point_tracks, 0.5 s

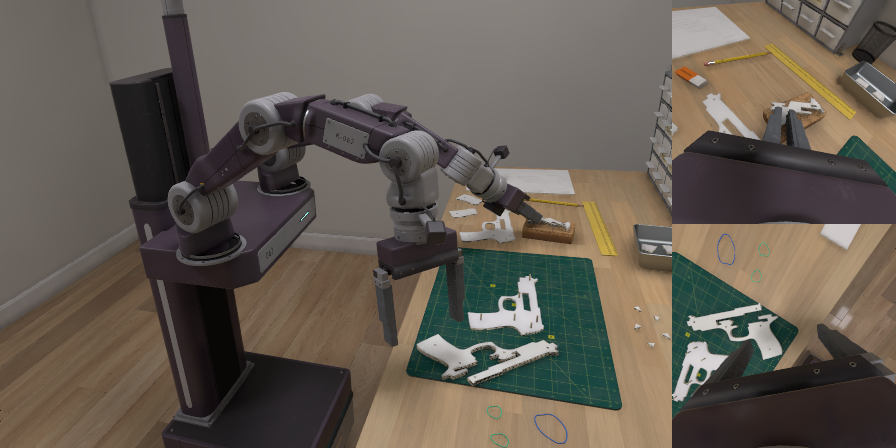R 136 154 806, 13 95 29, -90 24 -37, 110. L 465 -19 1234, 77 39 50, 38 35 -86, 11. Camera 565, -7 -91 -41
0: (416.8, 249.9, 0.771)
1: (457.6, 310.2, 0.830)
2: (387.2, 336.0, 0.782)
10: (500.8, 193.2, 1.174)
11: (536.3, 217.0, 1.221)
12: (527.2, 212.6, 1.247)

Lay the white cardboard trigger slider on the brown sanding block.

0: (416.8, 249.9, 0.772)
1: (457.7, 310.2, 0.830)
2: (387.2, 335.9, 0.782)
10: (500.9, 190.3, 1.171)
11: (545.1, 218.4, 1.194)
12: (519.4, 206.0, 1.268)
